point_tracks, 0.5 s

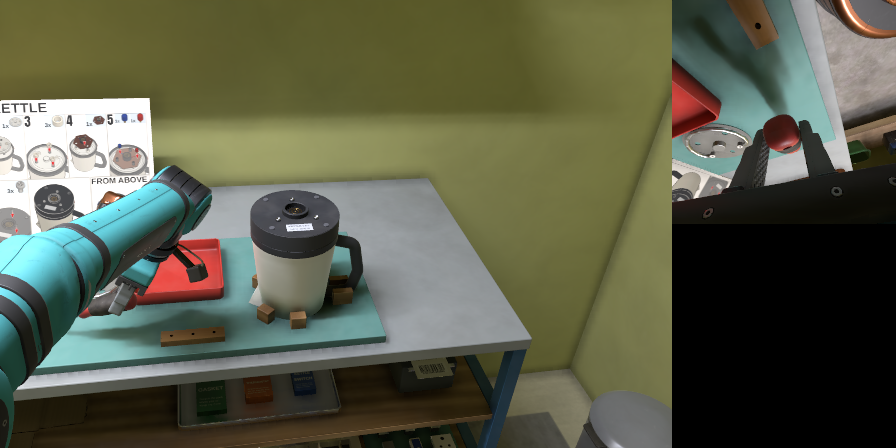R -354 124 1066, -53 71 46, -1 54 -84, 33. Base. Camera 811, 7 -84 -54
0: (148.8, 247.7, 1.010)
1: (124.7, 288.3, 1.088)
2: (115.4, 308.5, 1.043)
base: (0.000, 0.000, 0.000)

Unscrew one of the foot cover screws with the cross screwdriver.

0: (106.5, 206.6, 0.969)
1: (113.2, 261.7, 1.052)
2: (104.9, 277.9, 1.016)
